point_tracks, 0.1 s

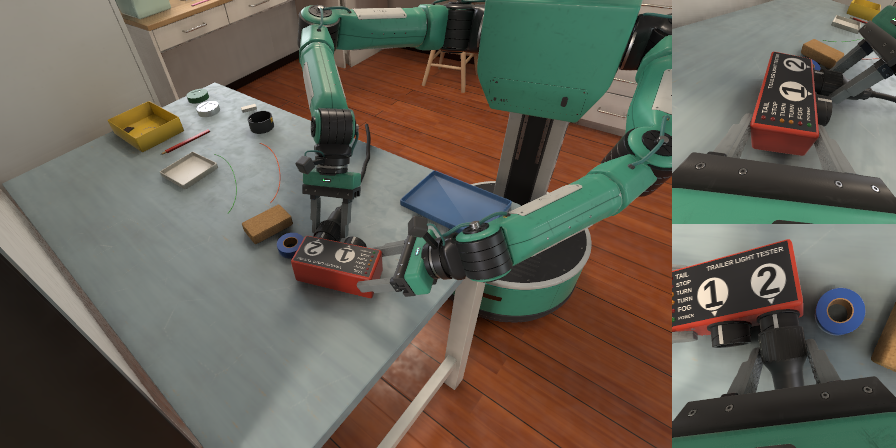R -12 11 854, -3 96 26, -92 -13 37, 54. L 67 83 754, -77 19 61, 35 -67 65, 75. Camera 1429, -11 -72 -69
0: (330.9, 171.2, 0.823)
1: (345.6, 230.7, 0.841)
2: (313.3, 225.9, 0.868)
10: (430.2, 259.0, 0.681)
11: (378.4, 249.4, 0.785)
12: (363.3, 287.5, 0.723)

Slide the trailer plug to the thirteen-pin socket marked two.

0: (323.6, 171.2, 0.831)
1: (342.5, 228.8, 0.840)
2: (315.7, 228.0, 0.870)
10: (430.0, 259.3, 0.682)
11: (377.5, 251.3, 0.782)
12: (363.9, 285.3, 0.727)
